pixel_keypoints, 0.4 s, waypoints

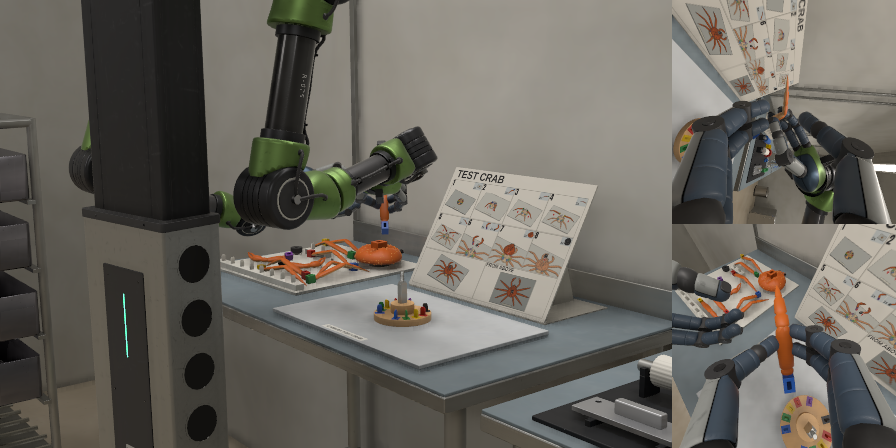R 100 -42 2004, 12 39 91, 99 -6 -11, 9, tips 0 -13 144, 12 13 147, -12 13 147. L 39 -66 2043, 99 11 -3, 10 -97 -24, 32, tips 0 25 146, 12 -24 146, -12 -24 146. Base. Camera 1436, -2 -98 -18

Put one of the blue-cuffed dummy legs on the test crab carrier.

R531423460543459462551453461t500528483i500472486m500473486 L461443500518431500515472501t500500500i500500500m500501500 B500500500
